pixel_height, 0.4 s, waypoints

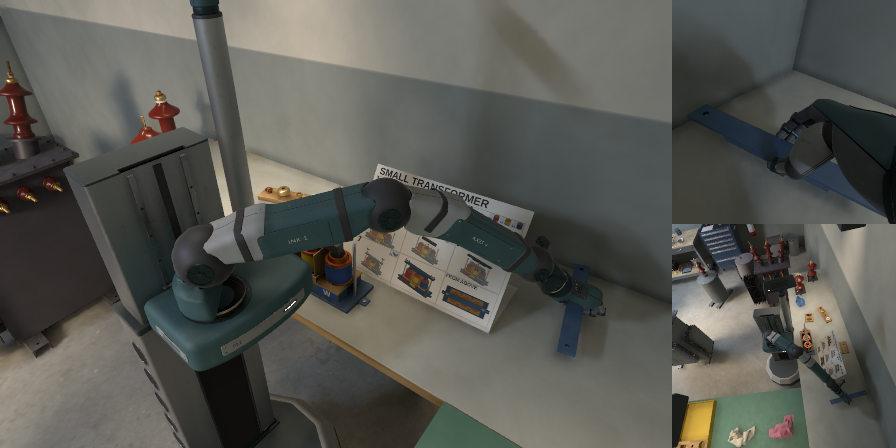R 536 763 737, 23 87 44, 88 0 -47, 31, tips 14 24 124, 22 69 126, 5 70 124. Base. Camera 814, -2 57 82, 100 4 0

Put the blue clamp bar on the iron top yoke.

R559313069500505500485t507524493i499481494m500496498 B500500500
